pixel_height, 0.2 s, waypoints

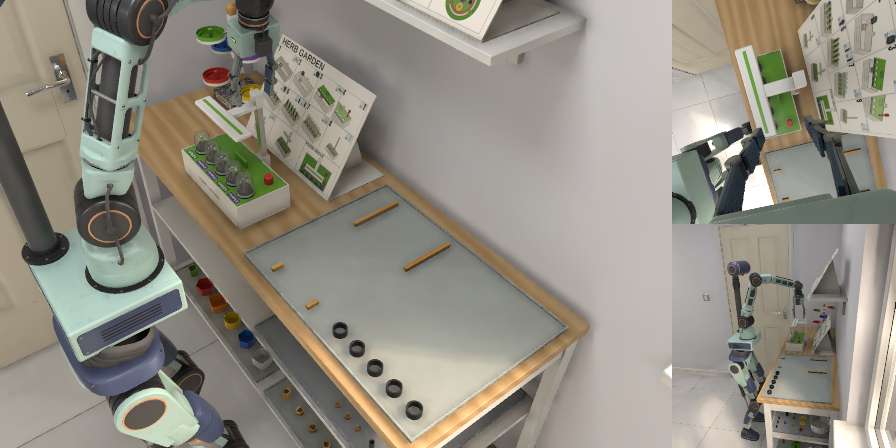R -190 737 1269, -10 98 14, 81 0 59, 70. Base. Camera 1058, 0 67 74, 100 0 0

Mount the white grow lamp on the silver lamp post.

R251095323499499500501 B500500500
